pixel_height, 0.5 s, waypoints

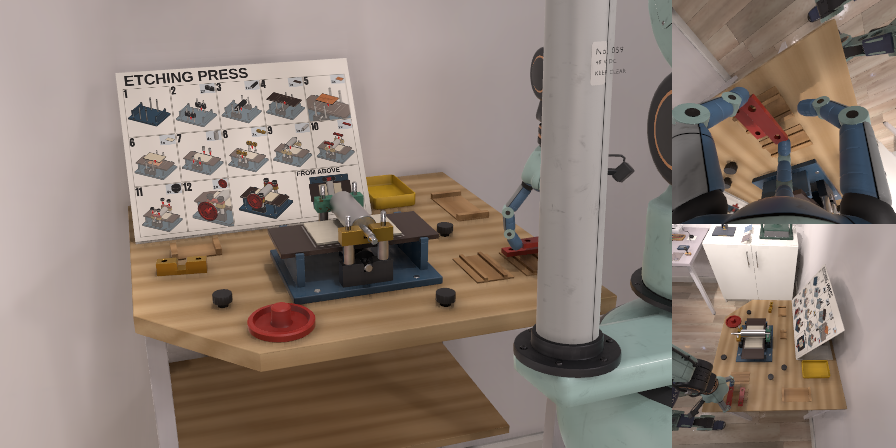R 308 433 1012, 0 100 0, -71 0 -71, 67, tips 0 -52 147, 22 13 143, -41 24 147. Base. Camera 482, -1 36 93, 100 2 0

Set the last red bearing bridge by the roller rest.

R547261020499500501485t501515499i500500500m515481496 B500500500
